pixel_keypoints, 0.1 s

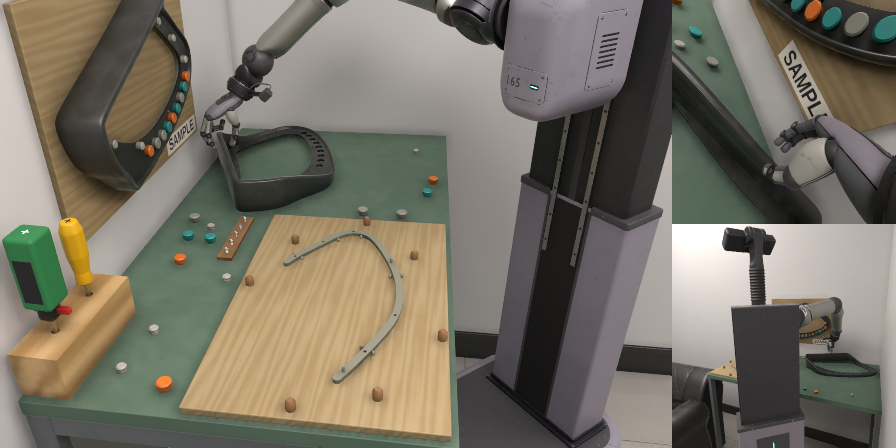R -258 -185 1345, 2 87 49, -96 16 -25, 27, tips 13 20 104, 19 59 105, 5 59 105, -8 34 56. Base. Camera 583, -1 -87 -49

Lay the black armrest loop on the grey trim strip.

R382308504399383504376387503t500500500m500500499r500500500 B500500500
